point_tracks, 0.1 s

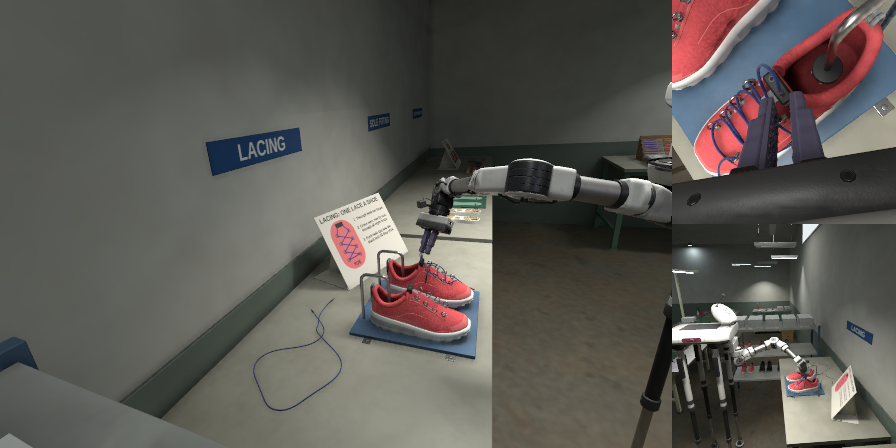R 299 87 1135, -36 93 -10, -65 -18 74, 12. Base. Camera 639, -9 -94 -32
0: (436.1, 215.8, 1.146)
1: (428.1, 250.0, 1.123)
2: (420.2, 247.8, 1.147)
base: (0.000, 0.000, 0.000)

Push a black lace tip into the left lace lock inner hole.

0: (434.9, 213.6, 1.145)
1: (429.2, 248.5, 1.122)
2: (420.6, 246.4, 1.143)
